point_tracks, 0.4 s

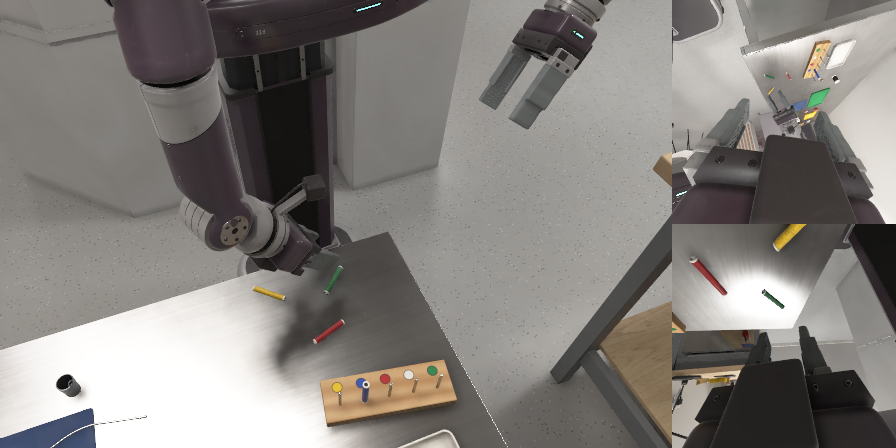R -26 39 769, 49 22 85, -61 -60 51, 42. L 226 -156 681, -49 81 33, 11 43 -89, 94. Camera 712, -1 -63 -78
0: (270.0, 233.0, 0.668)
1: (330.3, 262.6, 0.753)
2: (305.4, 236.6, 0.785)
10: (563.4, 20.3, 0.641)
11: (524.4, 115.8, 0.630)
12: (489.5, 95.9, 0.732)

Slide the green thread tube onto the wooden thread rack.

0: (296.3, 256.7, 0.679)
1: (345.1, 271.2, 0.780)
2: (311.8, 252.8, 0.802)
10: (563.6, 20.3, 0.642)
11: (524.5, 115.8, 0.630)
12: (489.6, 96.0, 0.732)
